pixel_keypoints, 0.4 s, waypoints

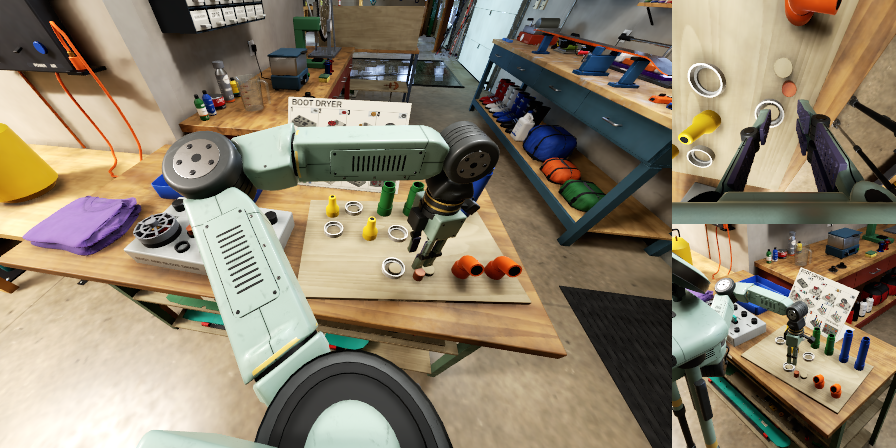R 185 66 504, 0 69 72, 25 70 -67, 33. Base. Camera 519, 0 -69 -72

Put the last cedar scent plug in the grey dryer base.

R604506553581544542593571545
